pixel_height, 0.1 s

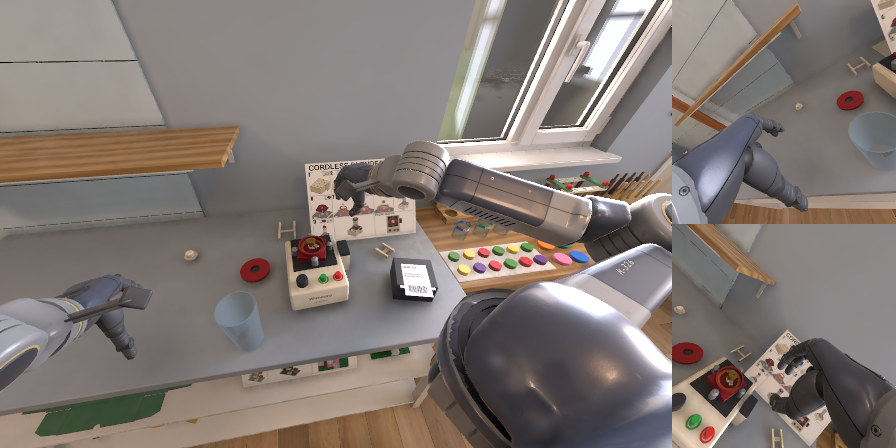R 26 321 467, -17 94 29, -42 -33 84, 38, tips 15 20 124, 24 74 126, 6 74 125, -10 40 66, -22 39 60. L -355 391 216, -8 99 14, 45 16 -88, 96, tips 15 12 123, 23 -105 125, 6 -106 126, -10 -40 66, -21 -39 59. Base. Head -33 39. Camera 653, 0 64 77, 100 0 0

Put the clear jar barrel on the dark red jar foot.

R346202332500500500499t500500500i500500500m500500500r500500500l500500500 L165310244495507497500t500500500i500500500m500500500r500500500l500500499 B500500500
